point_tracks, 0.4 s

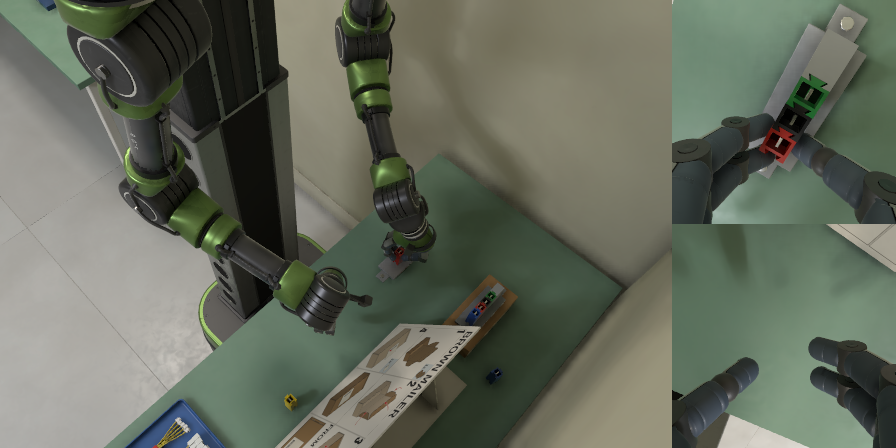R -15 189 1233, -2 51 86, -17 85 -51, 35, tips 0 -27 146, 12 26 147, -12 26 147. L 149 71 1350, -15 39 91, 91 41 -2, 10, tips 0 13 144, 12 -15 149, -12 -13 147. Base. Camera 2019, 2 -51 -86
0: (328.3, 289.2, 1.130)
1: (330.0, 300.8, 1.247)
2: (325.3, 324.9, 1.219)
3: (0.000, -0.027, 0.146)
4: (0.012, 0.026, 0.147)
5: (-0.012, 0.026, 0.147)
10: (414.0, 234.5, 1.241)
11: (405.6, 256.3, 1.349)
12: (393.7, 250.9, 1.350)
13: (0.000, 0.013, 0.144)
14: (0.012, -0.015, 0.149)
15: (-0.012, -0.013, 0.147)
base: (0.000, 0.000, 0.000)

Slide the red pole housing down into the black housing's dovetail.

0: (328.4, 289.3, 1.130)
1: (330.1, 300.8, 1.247)
2: (325.4, 325.1, 1.219)
3: (0.000, -0.026, 0.145)
5: (-0.012, 0.026, 0.146)
10: (413.7, 234.2, 1.239)
11: (405.9, 256.3, 1.348)
12: (392.9, 250.4, 1.348)
13: (0.000, 0.015, 0.144)
14: (0.012, -0.017, 0.149)
15: (-0.012, -0.015, 0.147)
